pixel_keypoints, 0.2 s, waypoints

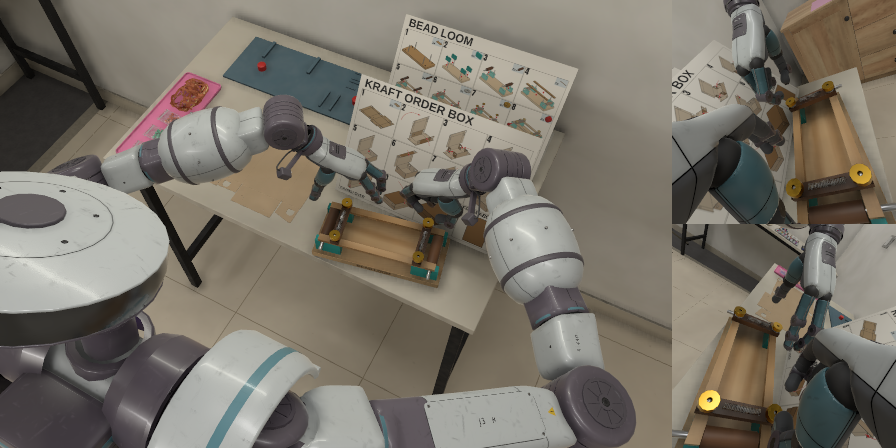R 205 -19 1347, 5 53 85, -80 -48 35, 15, tips 24 33 133, 26 84 135, 9 54 93. L 23 -67 1390, 5 53 85, -100 2 5, 119, tips 21 14 152, 34 -131 153, 9 -130 154. Base. Camera 2068, -5 -53 -85

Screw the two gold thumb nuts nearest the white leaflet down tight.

R597437500600492499584479501t500496506i499506508m499500506 L507405500480455500538453500t500500500i500501500m500500500 B500500500
